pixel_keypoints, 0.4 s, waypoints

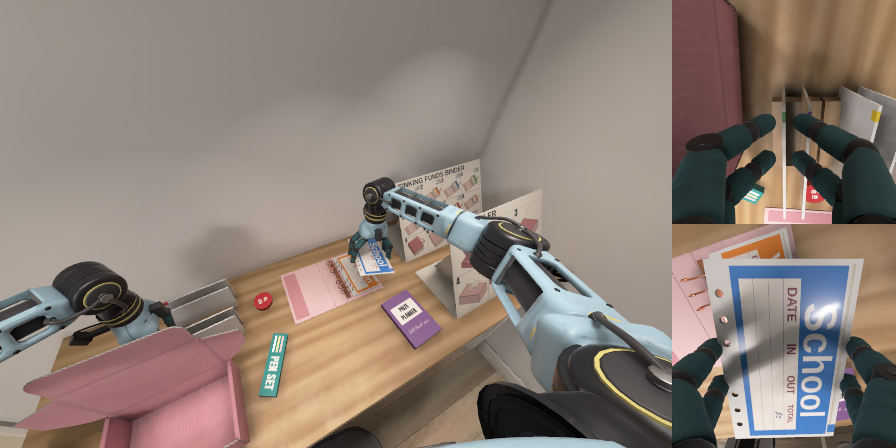R 107 95 723, -4 82 57, 98 -7 17, 100, tips 19 -57 132, 19 59 132, -19 58 132, -19 -58 132. L -390 263 507, 0 73 68, -48 -60 64, 14, tips 19 15 131, 19 -15 131, -19 -15 131, -19 15 131. Base. Camera 1483, 0 -73 -68

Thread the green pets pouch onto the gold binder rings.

R537503549519548554545535566t500513502i500478503m500479503r500520503 L296635500328663496328680504i500500500m500500500r500500500 B500500500
